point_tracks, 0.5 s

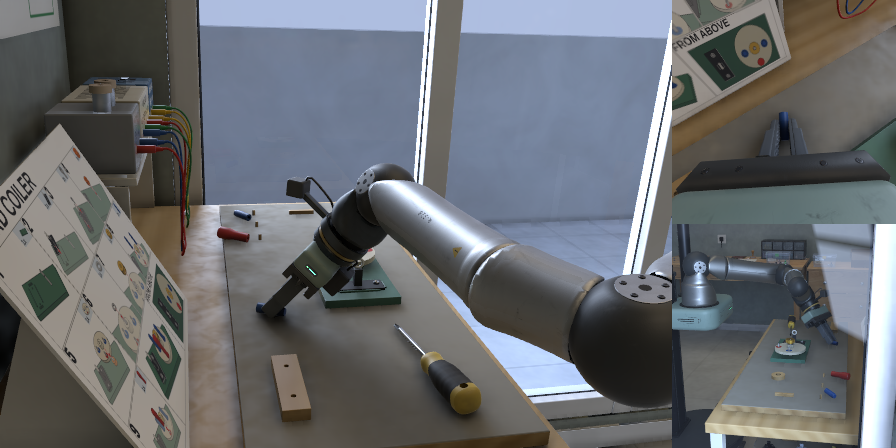R -82 108 889, -64 64 42, 29 -30 91, 13. Base. Camera 429, 3 -95 -32
0: (331.2, 247.3, 0.839)
1: (270.0, 307.9, 0.874)
2: (279.0, 298.1, 0.904)
base: (0.000, 0.000, 0.000)

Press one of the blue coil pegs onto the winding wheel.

0: (335.8, 235.2, 0.839)
1: (275.2, 292.4, 0.882)
2: (282.6, 288.6, 0.899)
